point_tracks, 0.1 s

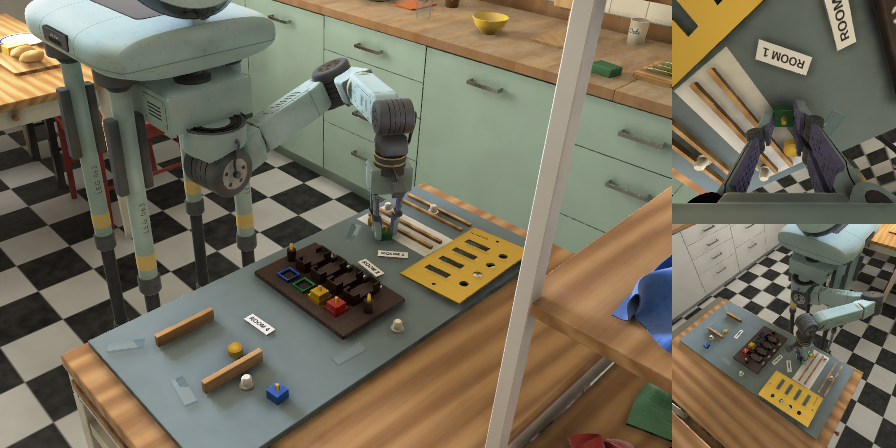R 103 5 1382, -2 85 53, -99 8 -15, 23. Base. Camera 770, 1 -85 -53
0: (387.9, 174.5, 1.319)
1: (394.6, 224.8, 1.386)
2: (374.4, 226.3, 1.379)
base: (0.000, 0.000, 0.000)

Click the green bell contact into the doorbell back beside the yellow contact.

0: (388.1, 170.1, 1.313)
1: (392.5, 221.0, 1.379)
2: (376.9, 222.2, 1.374)
